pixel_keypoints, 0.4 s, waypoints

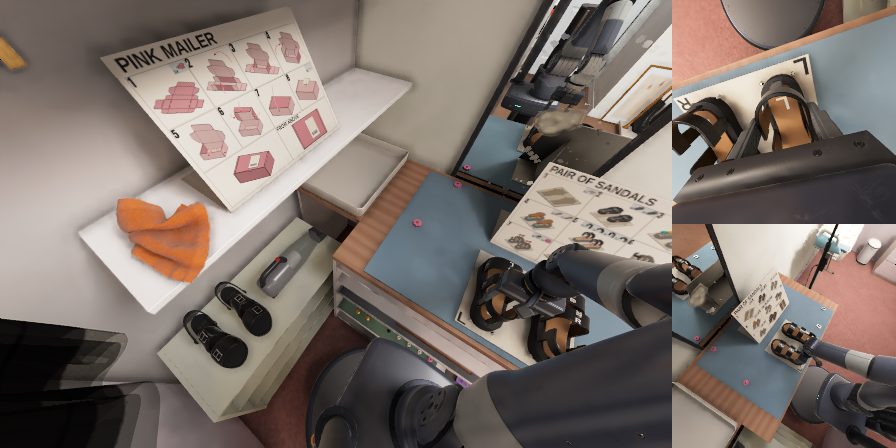R 435 210 582, 0 59 81, -82 -47 34, 67. Base. Camera 707, 0 -59 -81

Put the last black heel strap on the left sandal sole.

R696596513680634514649608508 B500500500
